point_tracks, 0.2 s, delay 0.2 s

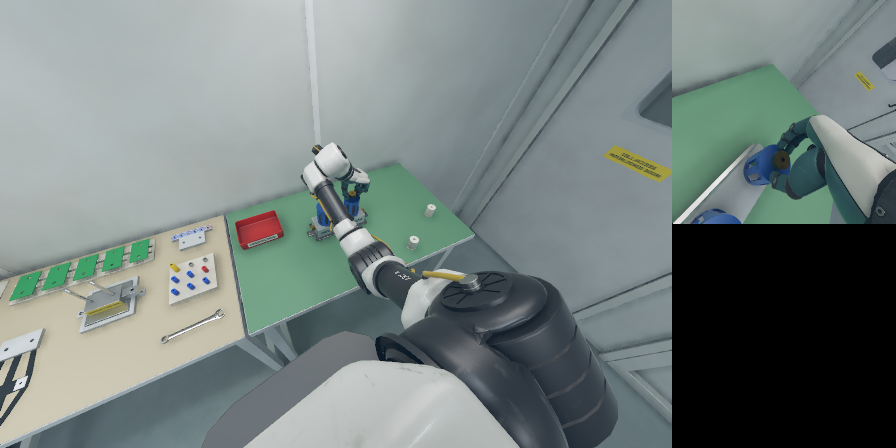R 60 -110 813, -1 64 77, 78 -47 40, 33, tips 15 23 124, 23 70 125, 6 71 125, -10 40 66, -21 39 60. Base. Head -34 50. Camera 701, 0 -64 -77
0: (354.0, 165.1, 0.721)
1: (345.9, 195.8, 0.803)
2: (356.8, 189.8, 0.824)
3: (0.015, 0.023, 0.124)
4: (0.023, 0.070, 0.125)
5: (0.006, 0.071, 0.125)
6: (-0.010, 0.040, 0.066)
7: (-0.021, 0.039, 0.060)
base: (0.000, 0.000, 0.000)
head: (-0.597, 0.874)

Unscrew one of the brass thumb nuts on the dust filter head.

0: (353.3, 164.7, 0.721)
1: (345.6, 192.6, 0.813)
2: (357.0, 192.7, 0.813)
3: (0.015, 0.029, 0.124)
4: (0.023, 0.065, 0.125)
5: (0.006, 0.063, 0.125)
7: (-0.021, 0.039, 0.059)
